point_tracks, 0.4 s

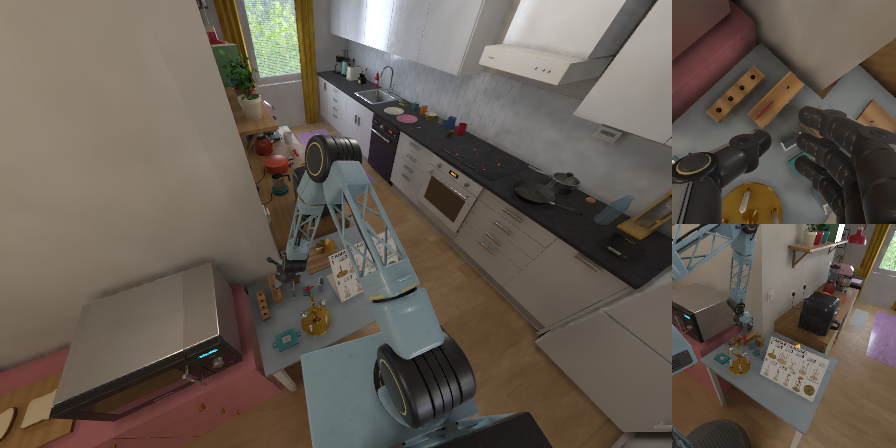R -266 259 1108, -37 40 84, 43 -72 54, 26, tips 0 -26 176, 30 23 178, 0 24 178, -30 24 178. Base. Camera 1237, 0 -68 -73
0: (285.8, 269.9, 1.008)
1: (278.6, 279.4, 1.096)
2: (283.8, 271.5, 1.121)
3: (0.000, -0.026, 0.176)
4: (0.030, 0.023, 0.178)
5: (0.000, 0.024, 0.178)
6: (-0.030, 0.024, 0.178)
base: (0.000, 0.000, 0.000)

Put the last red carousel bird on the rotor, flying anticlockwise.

0: (275.9, 276.0, 1.022)
1: (271.2, 281.8, 1.121)
2: (278.5, 275.5, 1.140)
3: (0.000, -0.025, 0.176)
4: (0.030, 0.023, 0.179)
5: (0.000, 0.023, 0.178)
6: (-0.030, 0.023, 0.178)
